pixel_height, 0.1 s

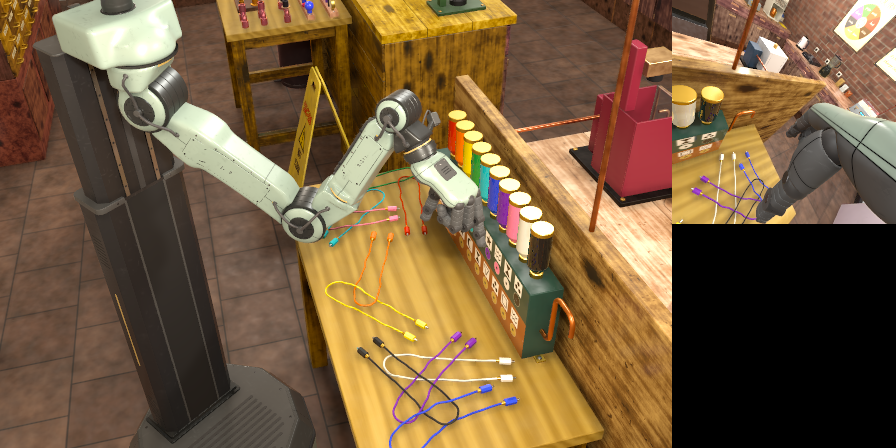R 179 905 1145, 0 100 0, 74 0 -68, 81, tips 20 -13 147, 20 121 150, 8 53 89, -13 48 80. Base. Camera 1331, -4 61 79, 100 6 0

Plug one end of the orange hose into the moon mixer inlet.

R453226425500500500499t500500500i500504498m500500500r500500500 B502500529
